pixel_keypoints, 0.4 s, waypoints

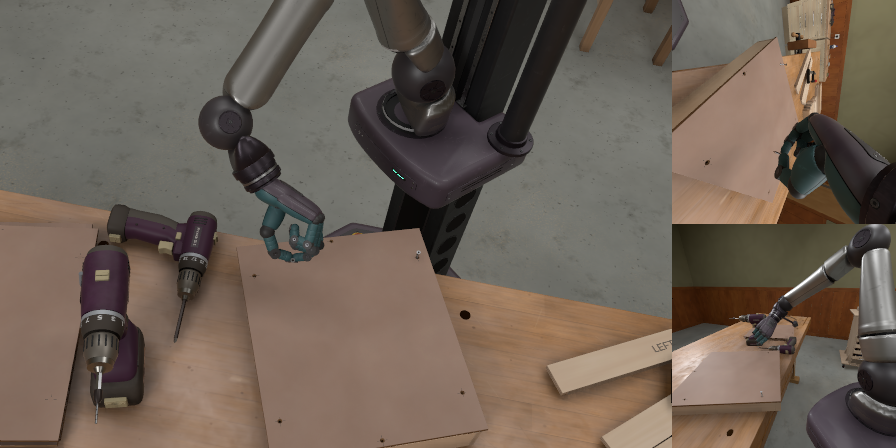R -65 63 1129, -8 98 17, 98 5 21, 0, tips 18 38 106, 19 52 108, 6 44 67, -9 41 60, -21 40 55. Camera 1071, 11 -61 -78

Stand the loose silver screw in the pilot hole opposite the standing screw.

R437433556421542512434544509t500502499i500497498m500500500r499501500l500500500
